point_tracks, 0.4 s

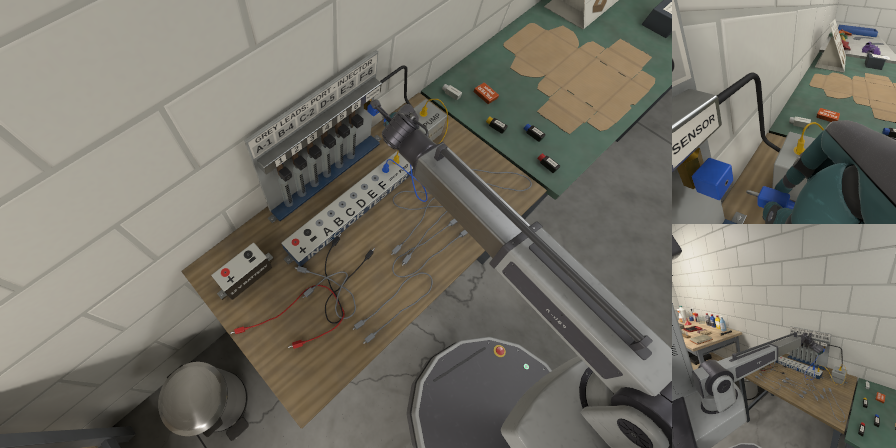R 159 -300 1186, -35 1 94, 75 -60 28, 0, tips 17 39 122, 16 62 122, 7 33 70, -8 28 64, -17 31 57. Base. Camera 1949, -2 -43 -90
0: (410.4, 110.2, 1.073)
1: (386.6, 123.0, 1.183)
2: (391.4, 119.4, 1.188)
3: (0.017, 0.039, 0.122)
4: (0.016, 0.062, 0.122)
5: (0.007, 0.033, 0.070)
6: (-0.008, 0.028, 0.064)
7: (-0.017, 0.031, 0.057)
base: (0.000, 0.000, 0.000)

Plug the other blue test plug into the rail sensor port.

0: (408.8, 109.1, 1.076)
1: (385.2, 121.9, 1.186)
2: (390.2, 118.2, 1.192)
3: (0.018, 0.045, 0.120)
4: (0.017, 0.055, 0.121)
6: (-0.009, 0.028, 0.063)
7: (-0.016, 0.031, 0.057)
